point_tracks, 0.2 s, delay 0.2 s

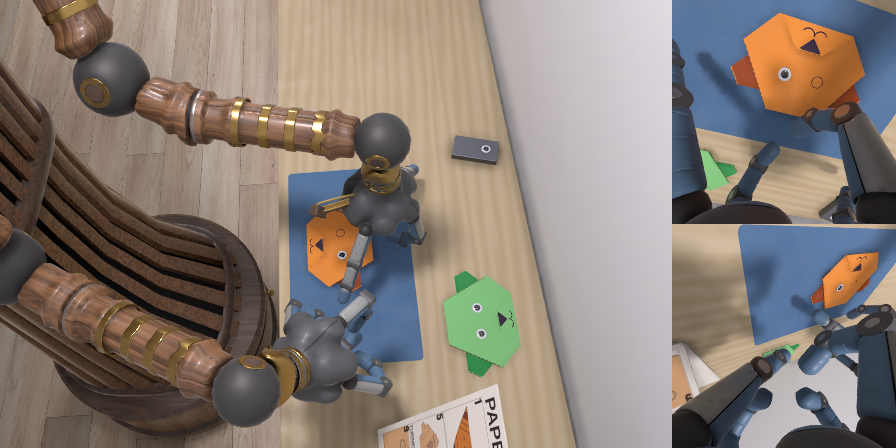R 29 180 1002, 48 -7 87, 48 -81 -33, 15, tips 0 0 179, 34 0 132, 0 34 132, -34 0 132. L 81 18 1156, 5 48 87, -89 -38 26, 25, tips 0 23 163, 146 0 157, 0 -22 163, -144 0 159. Base. Camera 1077, -6 -47 -88
0: (314.7, 355.8, 0.898)
1: (347.9, 344.7, 1.008)
2: (358.6, 328.2, 0.997)
3: (0.000, 0.000, 0.179)
4: (0.034, 0.000, 0.132)
5: (0.000, 0.034, 0.132)
6: (-0.034, 0.000, 0.132)
10: (380.0, 198.9, 1.052)
11: (368.1, 228.2, 1.162)
12: (390.5, 237.7, 1.150)
13: (0.000, 0.023, 0.163)
14: (0.146, 0.000, 0.157)
15: (0.000, -0.022, 0.163)
16: (-0.144, 0.000, 0.159)
base: (0.000, 0.000, 0.000)

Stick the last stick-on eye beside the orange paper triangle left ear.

0: (314.7, 355.8, 0.897)
1: (347.7, 345.0, 1.008)
2: (358.6, 328.1, 0.997)
3: (0.000, -0.001, 0.179)
4: (0.035, 0.000, 0.132)
10: (427.9, 169.5, 1.061)
11: (411.3, 201.0, 1.172)
12: (432.5, 212.9, 1.158)
14: (0.147, 0.000, 0.157)
16: (-0.147, 0.000, 0.157)
